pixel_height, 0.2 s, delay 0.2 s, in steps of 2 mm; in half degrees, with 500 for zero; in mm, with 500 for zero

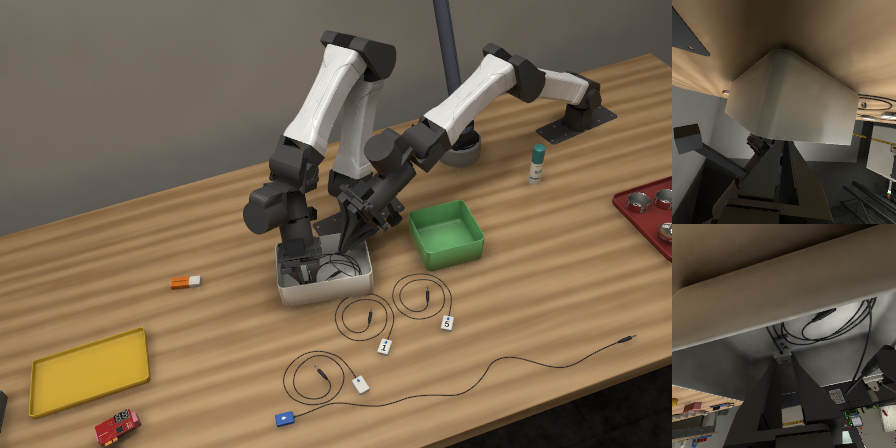R -146 884 720, 8 86 -50, 100 -5 8, 19. L -74 848 771, -74 42 -53, 59 2 -81, 5. Camera 1738, -8 71 70, 99 11 0

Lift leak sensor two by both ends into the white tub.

R308282426500500500515 L344247445500500500522
